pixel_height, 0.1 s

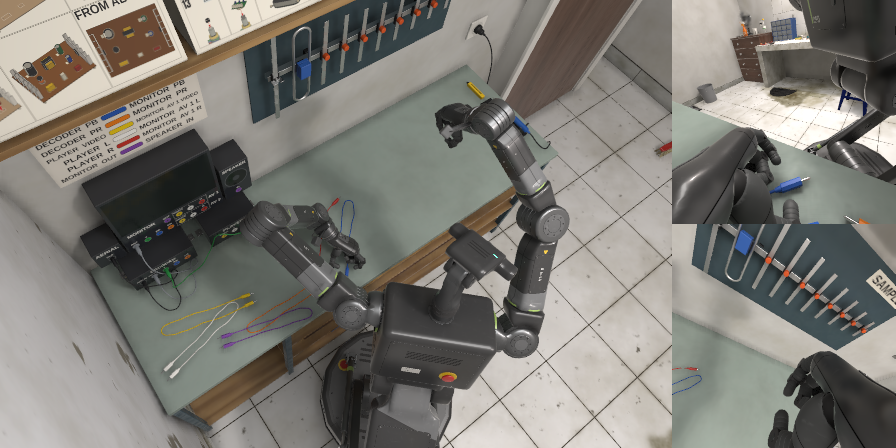R 353 1077 801, 0 100 0, -36 0 93, 8, tips 18 31 106, 18 64 108, 7 43 74, -10 40 66, -22 39 60. L 135 1587 622, 7 86 -50, -99 13 9, 28, tips 16 -17 108, 16 -75 108, 7 -44 74, -10 -40 66, -21 -39 59. Base. Camera 1604, 6 89 45, 100 -6 0

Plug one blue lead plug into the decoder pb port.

R443136527500500500501t500500500i500500500m500500500r500500500l500500500 L346269014500500503486t501489498i501510500m500500500r500500500l500499499 B500500500
